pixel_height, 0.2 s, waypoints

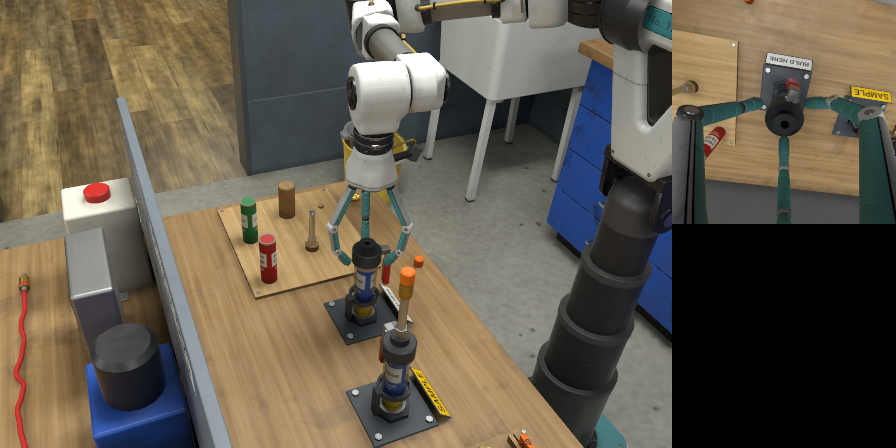R 68 661 808, 1 100 0, 2 0 -100, 62, tips 0 -37 199, 32 19 200, -32 18 199. Base. Camera 804, 1 60 80, 100 -2 0

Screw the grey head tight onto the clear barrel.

R366252143500500500488t500510501i495497500m504498501
